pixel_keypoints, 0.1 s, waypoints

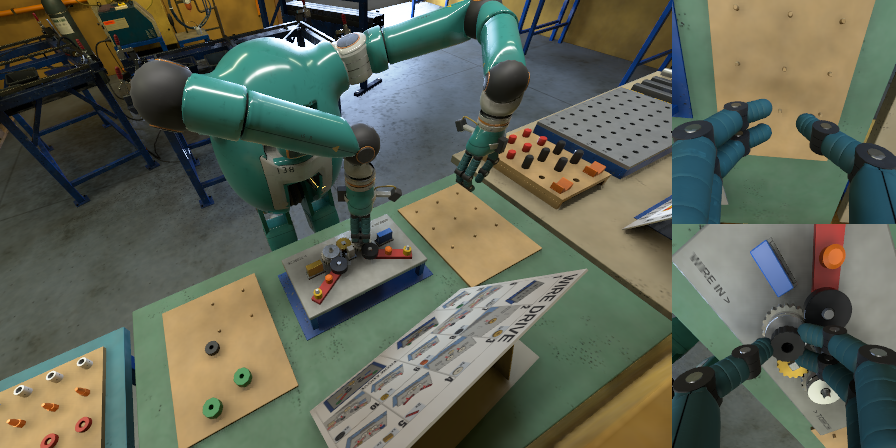R 57 15 716, 6 66 75, -4 75 -66, 17, tips 0 -16 145, 12 19 146, -12 16 146. L 332 -105 737, 8 67 74, 86 -42 29, 19, tips 0 19 145, 12 -18 147, -12 -18 147. Base. Camera 650, -7 -67 -74

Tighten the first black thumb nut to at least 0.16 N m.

R523453497525504490522514505t500527485i500479491m500481491 L650368500641430499631438502t500498500i500501500m500501500 B499500500
